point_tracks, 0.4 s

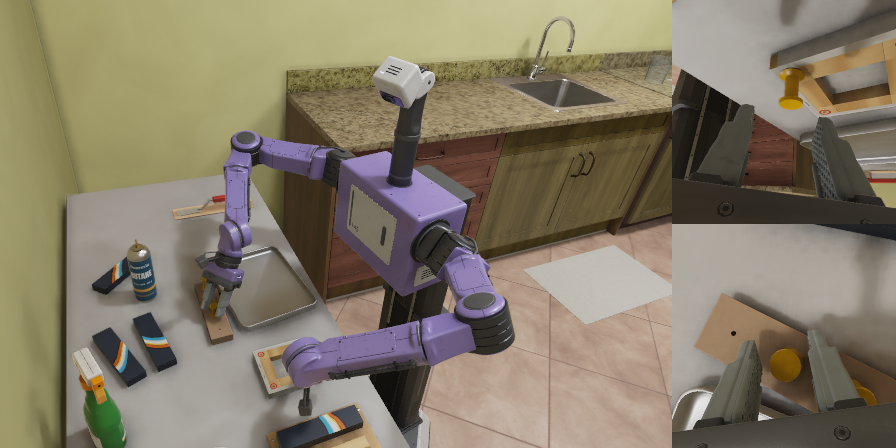R -328 225 1295, -31 94 11, -87 -33 37, 39. L -47 321 1115, 4 29 96, -96 -25 12, 48. Base. Camera 987, 8 -82 -56
0: (225.0, 265.0, 1.281)
1: (220.9, 311.3, 1.284)
2: (203.8, 302.7, 1.306)
10: (309.5, 361.9, 1.000)
11: (300.4, 358.4, 1.119)
12: (328.6, 366.7, 1.111)
base: (0.000, 0.000, 0.000)

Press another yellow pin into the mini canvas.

0: (225.2, 265.2, 1.282)
1: (221.0, 311.5, 1.285)
2: (203.9, 302.8, 1.306)
10: (325.1, 359.9, 0.969)
11: (310.1, 357.6, 1.086)
12: (331.9, 379.7, 1.070)
